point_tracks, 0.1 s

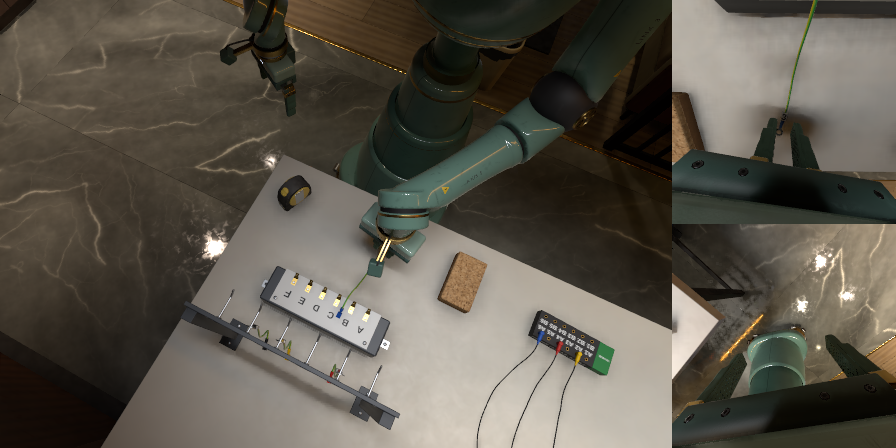R -132 -299 888, -3 35 94, -53 -80 29, 110. L 98 48 797, -2 35 94, -78 -59 20, 20. Base. Camera 802, 3 -35 -93
0: (270.1, 49.8, 0.775)
1: (290.9, 111.2, 0.869)
2: (263.1, 70.6, 0.906)
10: (393.0, 226.8, 0.684)
11: (375.5, 240.9, 0.801)
12: (391.5, 253.0, 0.793)
base: (0.000, 0.000, 0.000)

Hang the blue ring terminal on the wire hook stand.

0: (270.2, 49.7, 0.775)
1: (291.0, 111.1, 0.869)
2: (263.1, 70.5, 0.906)
10: (392.7, 228.5, 0.691)
11: (375.5, 242.1, 0.808)
12: (391.1, 254.4, 0.799)
